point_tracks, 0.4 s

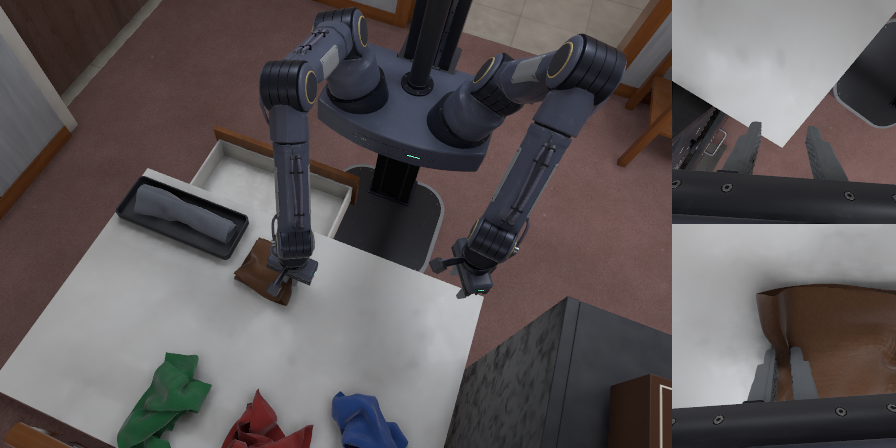R -112 138 1197, -12 45 89, -92 -38 7, 12. L 273 131 1065, -4 47 88, -15 -88 46, 44. Base. Camera 1940, 5 -47 -88
0: (291.9, 259.9, 1.091)
1: (296.0, 280.6, 1.196)
2: (284.1, 275.6, 1.198)
10: (474.2, 260.5, 0.959)
11: (454.1, 268.7, 1.080)
12: (461.8, 295.7, 1.050)
base: (0.000, 0.000, 0.000)

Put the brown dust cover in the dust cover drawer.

0: (290.0, 256.4, 1.080)
1: (293.2, 277.0, 1.185)
2: (283.5, 272.9, 1.187)
10: (474.1, 260.6, 0.959)
11: (454.1, 268.7, 1.080)
12: (461.8, 295.8, 1.050)
